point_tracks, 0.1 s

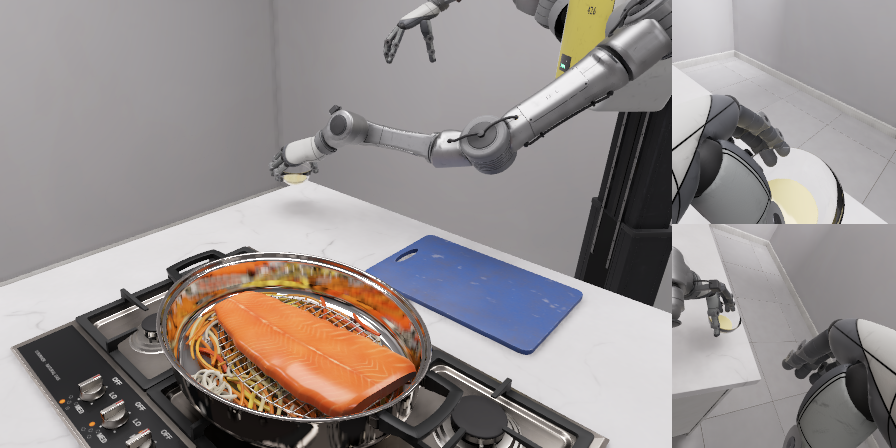R 210 -462 1424, 0 90 44, -100 1 -2, 104, tips 9 -10 133, 25 112 135, 7 113 135, -11 113 131. L -116 -151 1404, -18 42 89, 96 -11 24, 90, tips 9 9 133, 25 -97 135, 7 -96 136, -12 -90 131. Camera 578, 1 -90 -44
0: (413.4, 10.6, 1.372)
1: (432.5, 57.2, 1.425)
2: (388.2, 57.1, 1.423)
3: (0.009, -0.010, 0.133)
4: (0.025, 0.112, 0.135)
5: (0.007, 0.113, 0.135)
6: (-0.011, 0.113, 0.131)
10: (297.5, 143.7, 1.298)
11: (312.1, 166.5, 1.418)
12: (272.8, 169.8, 1.391)
13: (0.009, 0.009, 0.133)
14: (0.025, -0.097, 0.135)
15: (0.007, -0.096, 0.136)
16: (-0.012, -0.090, 0.131)

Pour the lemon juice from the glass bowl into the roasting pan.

0: (413.6, 10.5, 1.371)
1: (432.6, 57.2, 1.425)
2: (388.3, 57.1, 1.422)
10: (297.6, 143.5, 1.297)
11: (309.5, 166.6, 1.415)
12: (275.6, 169.4, 1.392)
13: (0.008, -0.007, 0.137)
14: (0.024, -0.086, 0.135)
15: (0.006, -0.091, 0.135)
16: (-0.012, -0.089, 0.131)
